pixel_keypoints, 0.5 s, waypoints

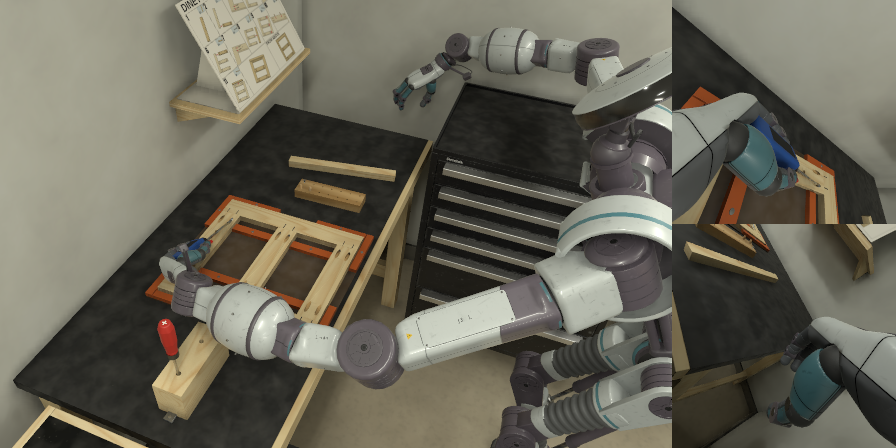R 272 -430 2103, -18 58 79, -95 11 -30, 65, tips 21 15 153, 30 100 155, 6 100 155. L -366 62 1546, 30 -42 86, 91 -15 -40, 35, tips 21 -30 153, 29 -86 155, 7 -85 153. Base. Camera 1154, 3 -75 -66

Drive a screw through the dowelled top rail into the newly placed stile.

R585281502585319502564321502t500500500m500501500 L342559514372525515360529511t502462487i501523493m500515495
